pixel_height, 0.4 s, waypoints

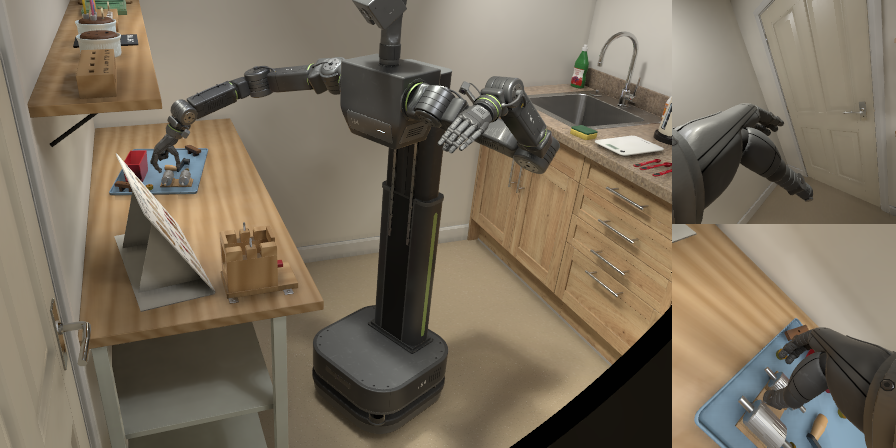R -559 832 1962, 14 99 6, -96 15 -24, 48, tips 13 9 104, 20 70 105, 6 69 105, -9 34 56, -18 33 50. L 252 473 1268, -59 79 -19, 29 42 86, 81, tips 13 10 103, 18 -89 104, 3 -90 105, -11 -90 102, -24 -88 86. Base. Camera 924, 1 47 88, 100 -2 0

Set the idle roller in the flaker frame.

R165167065497519497501t500500500i500500500m500499500r500500501l500500500 L445145451 B500500500
